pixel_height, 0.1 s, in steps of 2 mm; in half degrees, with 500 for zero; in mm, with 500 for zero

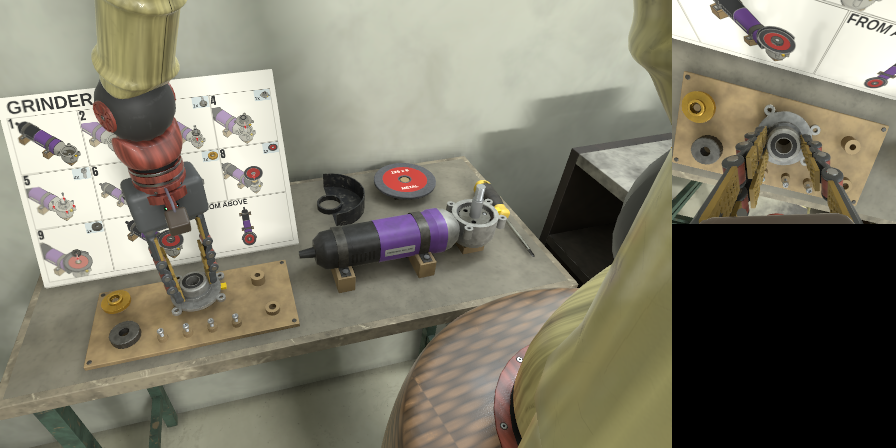R -226 489 468, 0 100 0, 86 0 52, 41. Camera 1345, -1 64 77, 100 2 0

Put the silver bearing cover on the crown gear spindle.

R190276428500500500461
